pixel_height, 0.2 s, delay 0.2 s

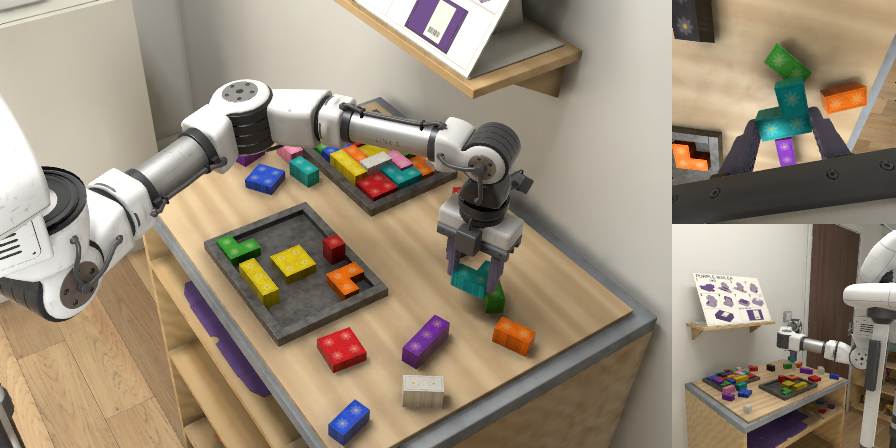R 205 854 872, 1 100 0, 81 0 -58, 54. Base. Camera 953, 0 65 76, 100 0 0

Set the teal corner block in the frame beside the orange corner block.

R403271098500519501489 B500500500
